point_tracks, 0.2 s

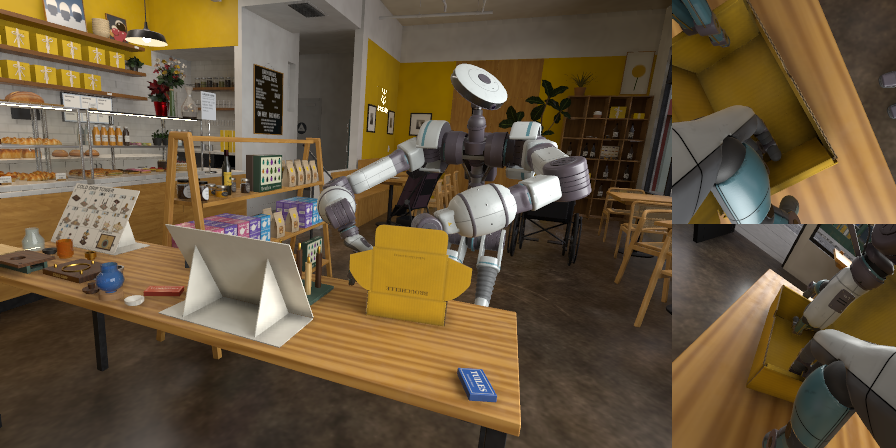R 96 202 1329, -13 97 22, 87 21 -44, 47, tips 21 12 153, 22 104 155, 8 55 93. L 343 245 1243, 68 73 3, 71 -65 -27, 33, tips 23 -21 139, 24 -94 139, 9 -54 93. Base. Camera 530, 4 -98 -21
0: (369.0, 249.0, 1.304)
1: (354.6, 280.4, 1.344)
2: (372.8, 286.0, 1.315)
3: (0.021, 0.012, 0.153)
4: (0.022, 0.104, 0.155)
5: (0.008, 0.055, 0.093)
10: (418.6, 273.5, 1.240)
11: (451.3, 296.2, 1.236)
12: (438.0, 306.4, 1.250)
13: (0.023, -0.021, 0.139)
14: (0.024, -0.094, 0.139)
15: (0.009, -0.054, 0.093)
base: (0.000, 0.000, 0.000)

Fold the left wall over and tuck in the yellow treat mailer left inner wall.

0: (369.3, 257.2, 1.305)
1: (353.6, 286.6, 1.352)
2: (371.5, 293.5, 1.324)
3: (0.021, 0.011, 0.153)
4: (0.021, 0.102, 0.155)
5: (0.008, 0.056, 0.097)
10: (418.8, 277.8, 1.238)
11: (453.5, 297.9, 1.231)
12: (441.3, 309.0, 1.246)
14: (0.023, -0.095, 0.141)
